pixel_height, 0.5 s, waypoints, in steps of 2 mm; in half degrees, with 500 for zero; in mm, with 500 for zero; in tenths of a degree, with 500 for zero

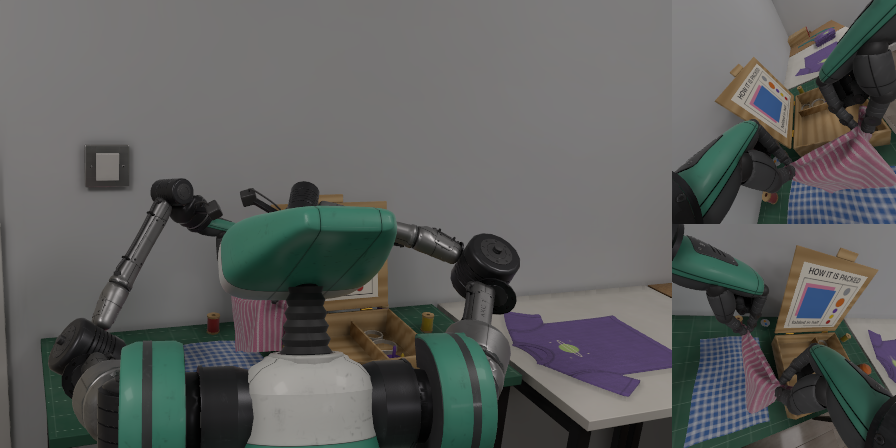R -69 540 1341, -26 96 -10, 25 17 95, 0, tips 15 41 123, 16 56 125, 6 45 62, -10 43 56, -22 42 51. L -151 540 1435, 19 98 1, -72 14 -68, 0, tips 16 -36 124, 17 -49 125, 6 -45 63, -10 -43 56, -22 -42 51. Base. Camera 1502, 2 28 96, 100 -8 0

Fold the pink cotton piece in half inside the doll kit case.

R308298476495526500500t501506499i501494498m500500500r500500500l500500500 L289276476512536501500t501480493i503515494m500500500r500500501l500500500 B500500500
